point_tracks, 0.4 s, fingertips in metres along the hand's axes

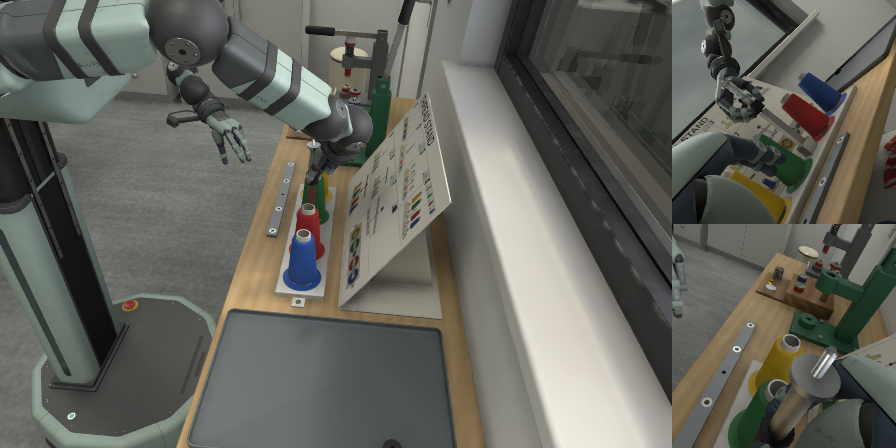R -48 -95 935, -51 65 57, 29 -49 82, 19, tips 13 24 103, 19 55 104, 5 57 104, -8 34 53. L -238 -152 1115, 29 92 28, -64 -3 77, 81, tips 13 11 103, 20 -89 104, 5 -89 105, -8 -34 56. Base. Camera 1430, 7 -78 -62
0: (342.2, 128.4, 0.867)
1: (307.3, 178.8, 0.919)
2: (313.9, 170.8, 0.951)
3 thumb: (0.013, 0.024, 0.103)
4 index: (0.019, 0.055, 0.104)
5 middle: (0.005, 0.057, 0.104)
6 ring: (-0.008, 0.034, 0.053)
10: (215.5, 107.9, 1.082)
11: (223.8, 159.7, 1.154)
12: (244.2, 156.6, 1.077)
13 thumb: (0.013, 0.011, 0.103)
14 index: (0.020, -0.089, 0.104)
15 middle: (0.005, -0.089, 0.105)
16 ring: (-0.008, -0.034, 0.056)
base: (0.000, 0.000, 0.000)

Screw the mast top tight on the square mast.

0: (330.1, 137.5, 0.834)
1: (305.0, 174.0, 0.930)
2: (315.9, 173.3, 0.939)
3 thumb: (0.014, 0.036, 0.100)
4 index: (0.019, 0.052, 0.104)
5 middle: (0.004, 0.049, 0.101)
6 ring: (-0.008, 0.034, 0.051)
10: (215.5, 107.9, 1.082)
11: (223.8, 159.6, 1.154)
12: (244.2, 156.5, 1.077)
13 thumb: (0.013, 0.010, 0.103)
16 ring: (-0.008, -0.033, 0.056)
base: (0.000, 0.000, 0.001)
